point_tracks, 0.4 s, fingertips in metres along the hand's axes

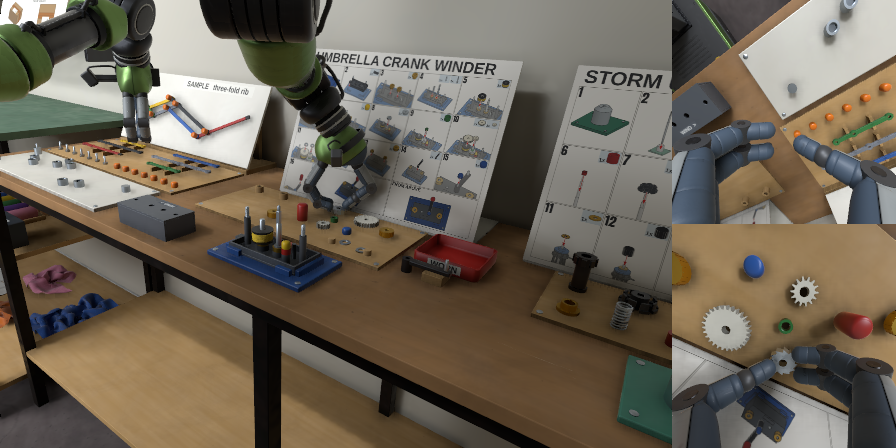R 3 -27 839, -5 93 37, -100 -5 -1, 15, tips 0 -17 129, 12 16 130, -12 16 130. L -368 -157 866, -5 93 37, -30 -36 88, 17, tips 0 18 129, 12 -17 131, -12 -17 131. Base. Camera 302, 5 -93 -37
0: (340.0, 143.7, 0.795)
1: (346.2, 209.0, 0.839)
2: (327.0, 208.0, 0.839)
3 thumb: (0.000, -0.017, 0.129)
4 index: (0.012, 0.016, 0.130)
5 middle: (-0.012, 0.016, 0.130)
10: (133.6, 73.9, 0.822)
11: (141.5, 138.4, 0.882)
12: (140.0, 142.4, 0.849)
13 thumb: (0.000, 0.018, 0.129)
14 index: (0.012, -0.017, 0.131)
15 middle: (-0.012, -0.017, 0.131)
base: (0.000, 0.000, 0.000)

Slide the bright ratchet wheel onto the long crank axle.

0: (327.4, 126.7, 0.742)
1: (330.1, 196.7, 0.789)
2: (318.6, 197.1, 0.784)
3 thumb: (0.000, -0.015, 0.128)
4 index: (0.012, 0.014, 0.130)
5 middle: (-0.012, 0.013, 0.130)
10: (133.5, 73.7, 0.821)
11: (141.4, 138.3, 0.881)
12: (139.9, 142.2, 0.849)
13 thumb: (0.000, 0.017, 0.130)
